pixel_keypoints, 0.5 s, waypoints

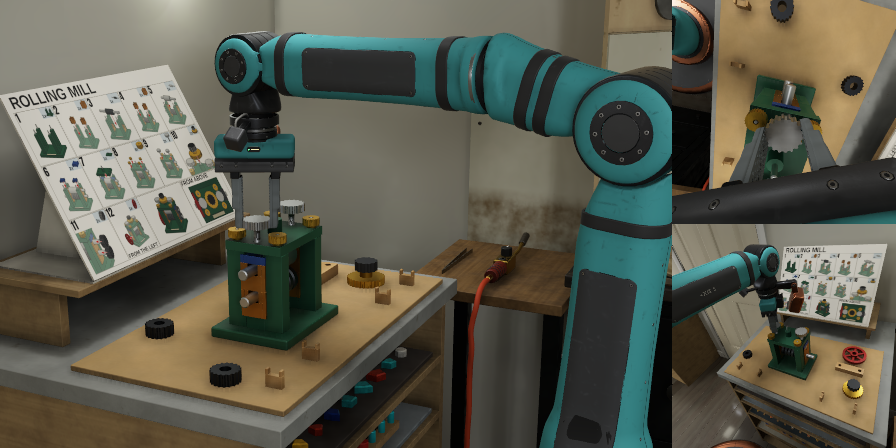R -115 -8 1476, 0 96 26, -100 0 0, 38. Camera 576, 0 -96 -27

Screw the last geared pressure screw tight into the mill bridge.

R419369500424493495417489505
